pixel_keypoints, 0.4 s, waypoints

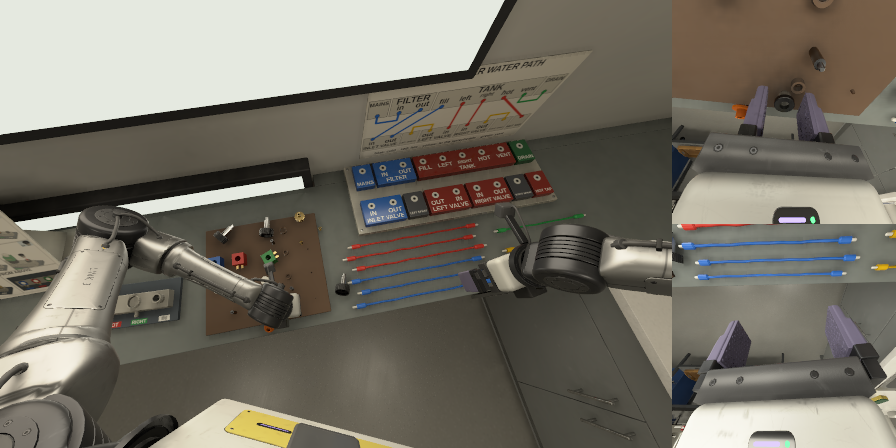R 307 97 505, -4 29 96, 94 -30 13, 94. L -136 233 692, 0 36 93, 99 -13 5, 38. Base. Head 12 69. Camera 767, 0 -36 -93

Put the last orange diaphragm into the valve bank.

R700559500 L440621500459624500441627500 B500500500
